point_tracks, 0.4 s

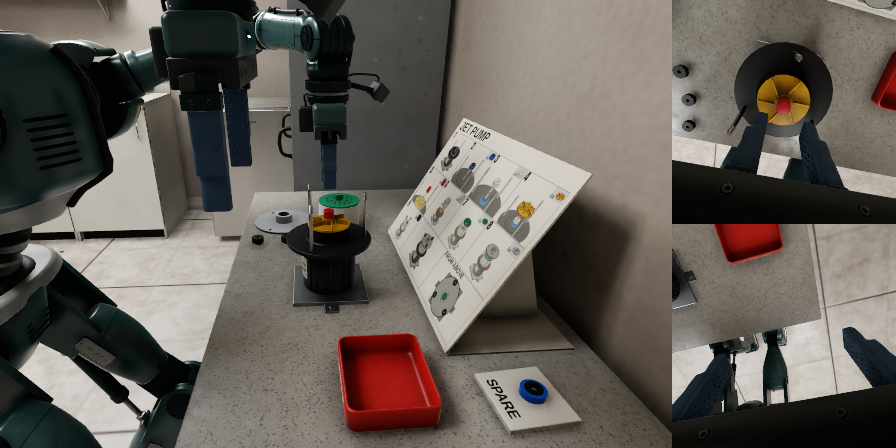R -91 -46 356, 0 91 41, 7 41 -91, 110. L -12 -76 673, 0 92 40, 8 40 -91, 33. Base. Camera 404, 0 -92 -40
0: (213.1, 15.4, 0.307)
1: (240.3, 151.7, 0.415)
2: (214.5, 196.2, 0.297)
10: (326.9, 100.7, 0.625)
11: (328.9, 181.4, 0.649)
12: (326.8, 172.0, 0.697)
base: (0.000, 0.000, 0.000)

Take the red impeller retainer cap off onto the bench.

0: (213.5, 15.8, 0.308)
1: (240.5, 151.8, 0.416)
2: (214.7, 196.4, 0.297)
10: (327.6, 133.8, 0.646)
11: (329.3, 210.9, 0.670)
12: (327.2, 199.8, 0.718)
